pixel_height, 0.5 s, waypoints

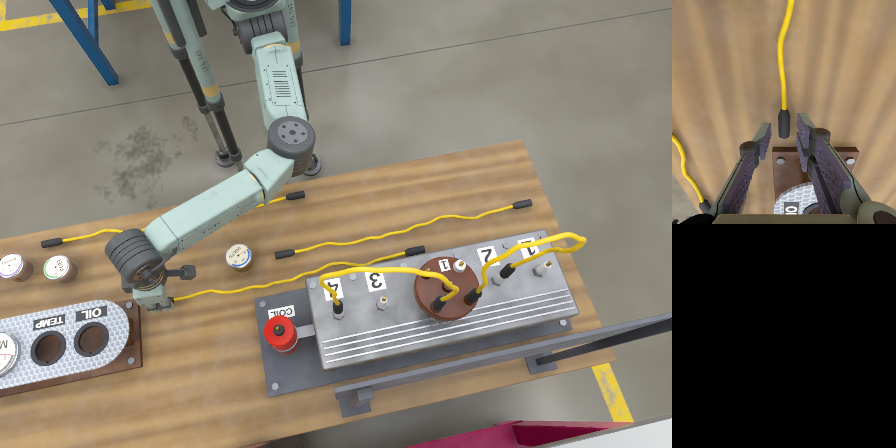R -381 971 238, -17 99 -4, 20 0 -98, 32. Base. Camera 1022, -1 92 38, 100 1 0

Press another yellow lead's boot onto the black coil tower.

R162299022
